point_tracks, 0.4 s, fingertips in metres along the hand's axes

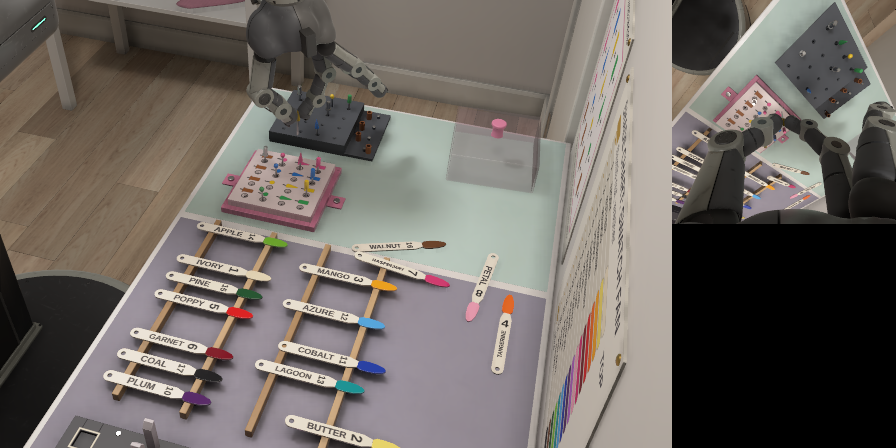R -55 -163 1109, 5 70 71, 88 -37 31, 1, tips 0 -14 176, 30 114 166, 0 11 178, -30 117 164. Base. Camera 739, 3 -73 -68
0: (288.6, 32.2, 1.024)
1: (289.3, 109.3, 1.106)
2: (302.7, 104.4, 1.112)
3 thumb: (0.000, -0.014, 0.176)
4 index: (0.030, 0.114, 0.166)
5 middle: (0.000, 0.011, 0.178)
6 ring: (-0.030, 0.117, 0.164)
base: (0.000, 0.000, 0.000)

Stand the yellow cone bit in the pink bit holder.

0: (277.7, 69.1, 0.976)
1: (279.3, 146.8, 1.058)
2: (292.7, 141.8, 1.064)
3 thumb: (0.000, -0.013, 0.175)
4 index: (0.030, 0.119, 0.161)
5 middle: (0.000, 0.008, 0.176)
6 ring: (-0.030, 0.116, 0.165)
